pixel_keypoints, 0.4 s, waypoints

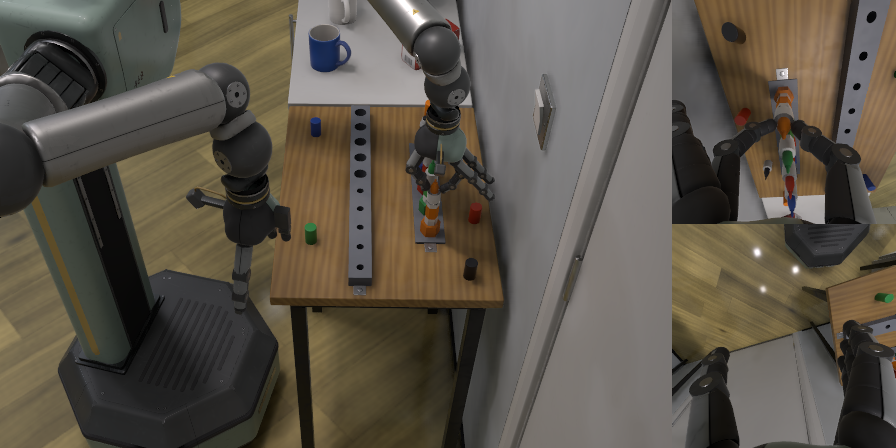R -119 62 1176, 1 69 73, 25 -70 66, 126, tips 0 -75 145, 23 74 147, 0 74 147, -23 74 147. L 188 -74 1475, 1 68 73, -98 -13 13, 16, tips 0 17 144, 23 -103 129, 0 -16 146, -23 -100 131. Base. Camera 1156, -1 -69 -73

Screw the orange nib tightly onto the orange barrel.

R414477500404615500435508500 L603367500594435502601445498t500494498i500504503m500510496r500500499 B500500500
